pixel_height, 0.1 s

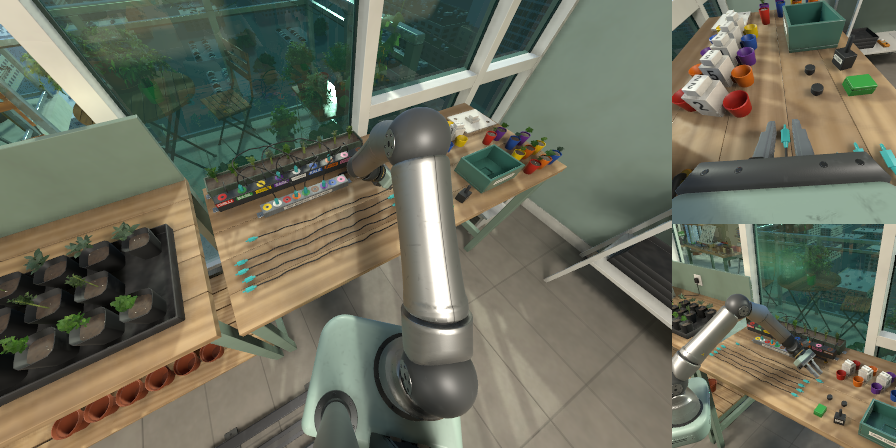R 238 618 629, 74 57 35, 43 0 -90, 23. Base. Head 11 56. Camera 668, 0 83 56, 100 0 0

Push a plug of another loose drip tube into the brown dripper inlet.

R397178046500500500500 B500500500 E501500
